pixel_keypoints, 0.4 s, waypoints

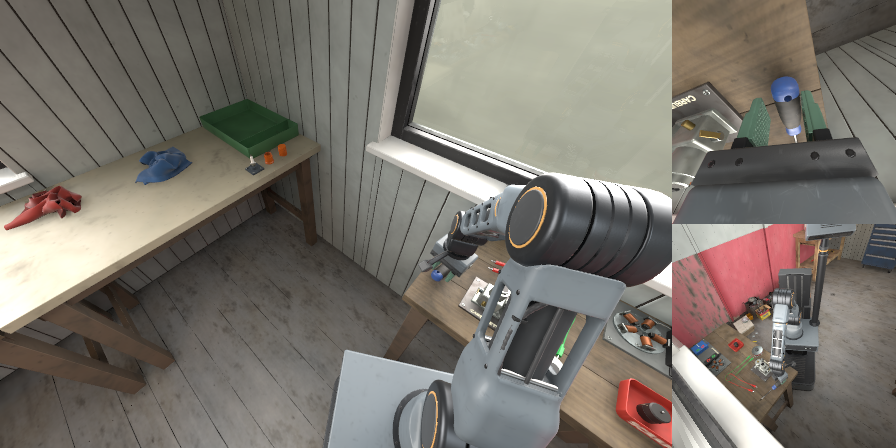R 312 132 724, 0 65 76, -60 -61 52, 41. Base. Head 12 49. Camera 1476, 0 -66 -75

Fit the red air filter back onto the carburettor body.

R664543340641594368630555384 B500500500
